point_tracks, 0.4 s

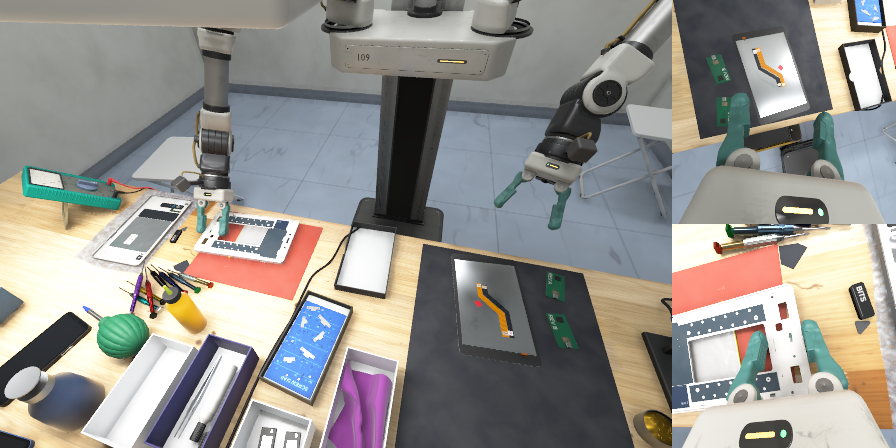R -282 9 695, -9 99 13, -98 -12 18, 38. L 320 -21 512, -40 90 20, -76 -44 48, 72. Camera 513, -5 -69 -72
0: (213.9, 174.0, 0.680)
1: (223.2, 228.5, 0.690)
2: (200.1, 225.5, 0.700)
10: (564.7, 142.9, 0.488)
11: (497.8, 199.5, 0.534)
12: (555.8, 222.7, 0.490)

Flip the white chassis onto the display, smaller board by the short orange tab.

0: (213.1, 165.2, 0.667)
1: (220.5, 220.6, 0.675)
2: (202.4, 218.7, 0.684)
10: (559.0, 137.2, 0.483)
11: (490.2, 192.4, 0.528)
12: (543.4, 216.9, 0.499)
